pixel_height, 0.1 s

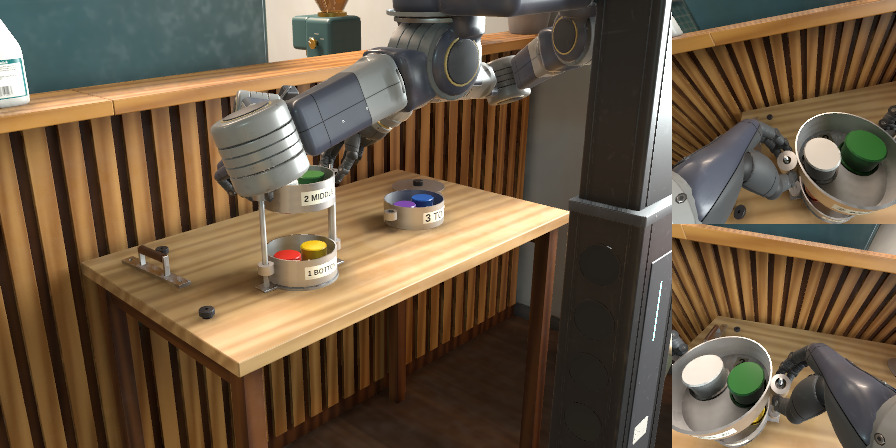R -15 388 1357, -40 88 -26, -53 2 85, 22, tips 14 29 124, 24 66 125, 6 65 124, -10 43 56, -22 42 51. L -150 386 1236, 29 89 36, 79 -1 -62, 23, tips 16 -28 124, 24 -66 125, 6 -65 124, -10 -43 56, -22 -41 51. Base. Camera 579, -1 34 94, 100 2 0

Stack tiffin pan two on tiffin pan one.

R333179180500500500485t502523492i498488496m500491497r500500500l500500500 L259199181500500500485t502477492i498512496m500509496r500500500l500500500 B500500500
